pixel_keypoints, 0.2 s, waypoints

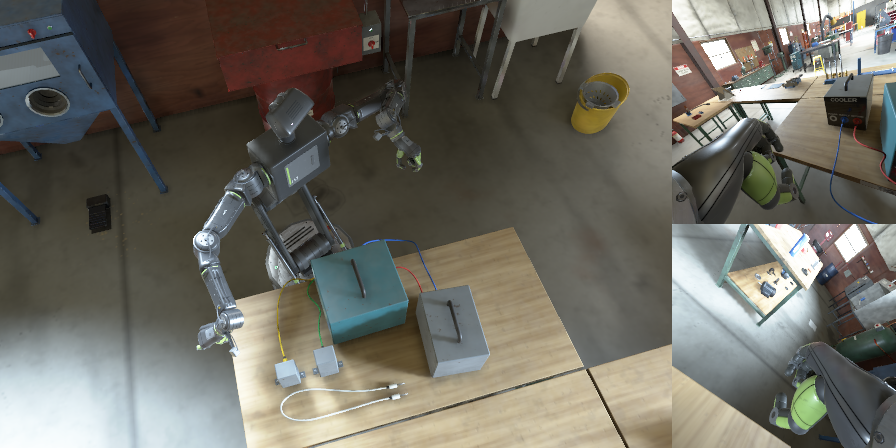R -439 437 1913, 1 39 92, -95 29 -11, 15, tips 17 26 106, 17 69 108, 6 43 74, -10 40 66, -22 39 60. L 288 -210 2079, 9 82 57, -82 -27 51, 15, tips 17 -26 107, 17 -68 108, 6 -43 75, -10 -40 67, -21 -39 59. Base. Camera 2040, -6 -50 -86

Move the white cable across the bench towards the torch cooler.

R371668500386675500373680500t500500500i500501499m500500500r500500500l500500500 L571377501567417501575420501t500500500i500500500m500500500r500500500l500500500 B506476530
